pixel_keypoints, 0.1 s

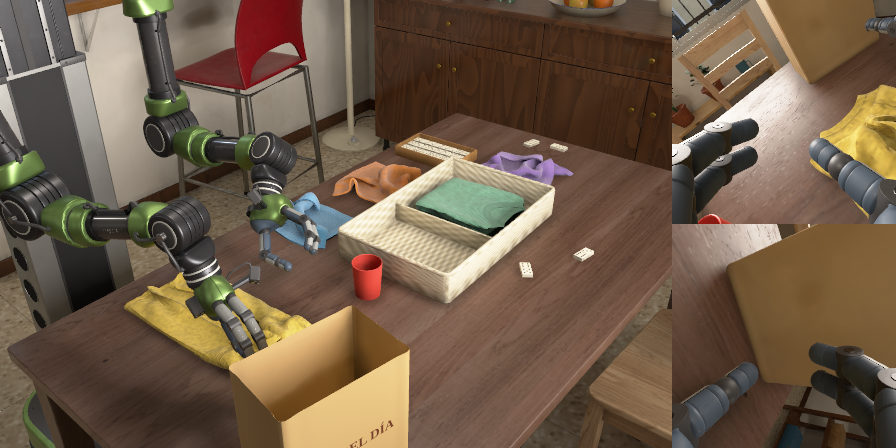R -128 203 1099, 58 74 -34, 13 -50 -86, 38, tips 0 -28 145, 12 27 146, -12 27 146. L -72 58 1315, 49 69 -53, -77 63 10, 38, tips 0 28 145, 12 -27 147, -12 -27 146. Base. Camera 864, -4 -86 -51

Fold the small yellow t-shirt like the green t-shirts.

R371609492416703490420680498t500500500i500500500m500500500 L443478496461552492480522486t500500500i500500499m500500500 B500500500
